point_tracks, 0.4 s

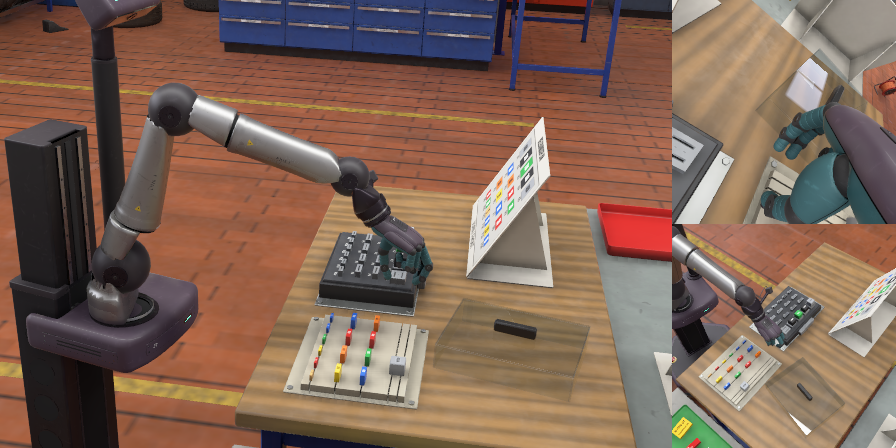R 133 103 1801, -3 91 42, 98 10 -14, 41, tips 15 18 124, 24 74 125, 6 74 125, -10 41 63, -22 40 58. Base. Camera 935, 3 -91 -41
0: (405.5, 219.8, 1.750)
1: (386.3, 272.6, 1.805)
2: (416.7, 276.0, 1.797)
3: (0.015, 0.018, 0.124)
4: (0.024, 0.074, 0.125)
5: (0.006, 0.074, 0.125)
6: (-0.010, 0.041, 0.063)
7: (-0.022, 0.040, 0.058)
base: (0.000, 0.000, 0.000)

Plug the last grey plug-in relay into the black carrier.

0: (404.7, 251.7, 1.641)
1: (384.4, 306.9, 1.696)
2: (416.9, 310.7, 1.687)
6: (-0.010, 0.041, 0.065)
7: (-0.022, 0.039, 0.059)
